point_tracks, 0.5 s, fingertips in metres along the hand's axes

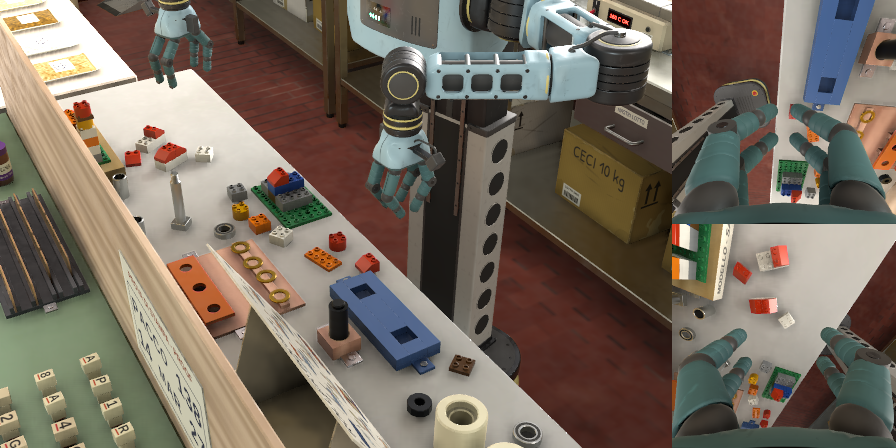R -303 -305 1683, 2 82 57, 61 -46 65, 77, tips 18 -47 131, 19 46 131, -19 46 131, -19 -46 131. L 103 -35 1357, 2 82 57, -83 34 -45, 12, tips 19 14 131, 19 -14 131, -19 -14 131, -19 14 131. Base. Camera 899, -2 -82 -57
0: (174.9, 11.5, 1.615)
1: (164.5, 78.2, 1.652)
2: (199.8, 61.6, 1.714)
3 thumb: (0.018, -0.047, 0.131)
4 index: (0.019, 0.046, 0.131)
5 middle: (-0.019, 0.046, 0.131)
6 ring: (-0.019, -0.046, 0.131)
10: (401.2, 135.3, 1.288)
11: (391.4, 204.4, 1.350)
12: (407.3, 197.8, 1.364)
13 thumb: (0.019, 0.014, 0.131)
14 index: (0.019, -0.014, 0.131)
15 middle: (-0.019, -0.014, 0.131)
16 ring: (-0.019, 0.014, 0.131)
base: (0.000, 0.000, 0.000)

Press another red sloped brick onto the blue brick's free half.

0: (177.1, 10.4, 1.620)
1: (173.1, 78.5, 1.651)
2: (195.7, 58.9, 1.726)
6 ring: (-0.019, -0.047, 0.131)
10: (391.0, 145.5, 1.325)
11: (379.9, 209.1, 1.394)
12: (399.6, 209.1, 1.393)
14 index: (0.019, -0.014, 0.132)
15 middle: (-0.019, -0.014, 0.132)
16 ring: (-0.019, 0.014, 0.132)
